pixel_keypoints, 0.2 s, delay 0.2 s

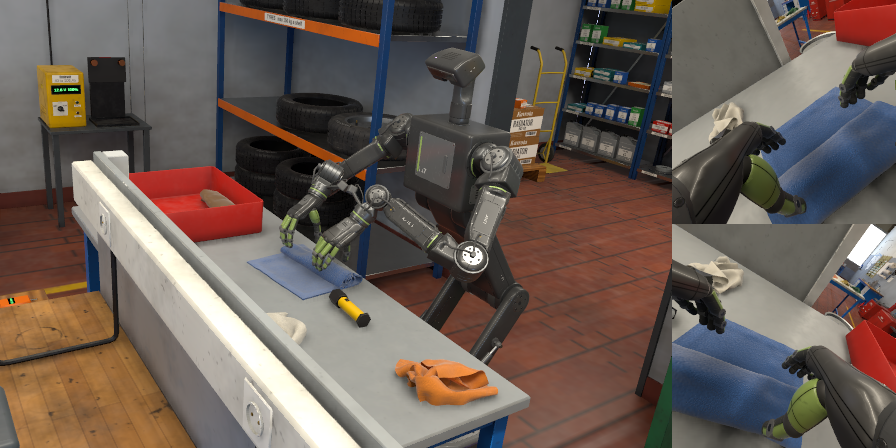R -97 51 1968, 0 98 20, -84 11 -52, 80, tips 15 -1 124, 21 94 126, 4 94 125, -13 95 122, -27 92 108. L -15 101 1853, -18 86 48, 85 -12 52, 81, tips 15 2 124, 21 -95 126, 4 -94 125, -12 -95 122, -27 -95 107. Base. Camera 1670, 8 -93 -36

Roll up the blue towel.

R466467500479524499453529500t500506501i499498500m500498500r500498500l499501500 L503499503508550501481557501t501495501i500502500m500501500r500503500l499500500 B500500500
